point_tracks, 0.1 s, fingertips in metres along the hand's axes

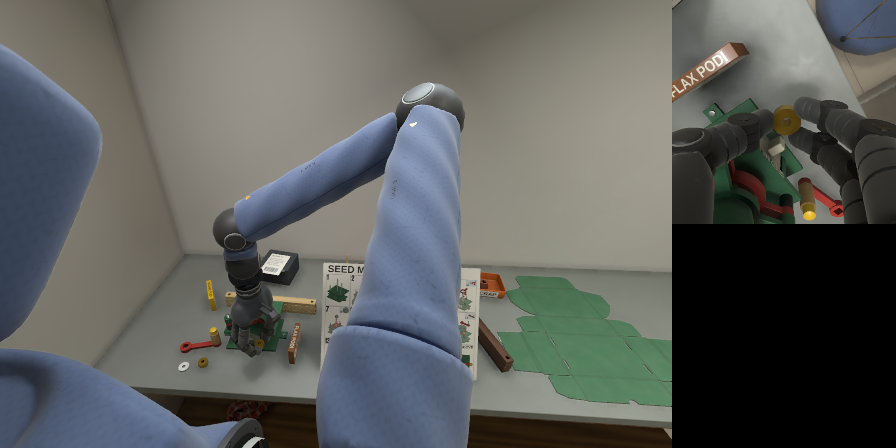R -205 312 840, 1 86 51, -65 39 -65, 14, tips 0 -20 176, 15 18 178, -15 15 178. Base. Camera 798, -1 -86 -51
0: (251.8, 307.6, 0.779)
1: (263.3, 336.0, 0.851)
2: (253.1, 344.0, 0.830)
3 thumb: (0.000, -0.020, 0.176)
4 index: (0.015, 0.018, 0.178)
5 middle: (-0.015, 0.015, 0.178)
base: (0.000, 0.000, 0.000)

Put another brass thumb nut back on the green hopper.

0: (252.3, 288.1, 0.773)
1: (261.6, 319.7, 0.842)
2: (255.9, 324.5, 0.828)
3 thumb: (0.000, -0.010, 0.173)
4 index: (0.015, 0.009, 0.175)
5 middle: (-0.015, 0.007, 0.175)
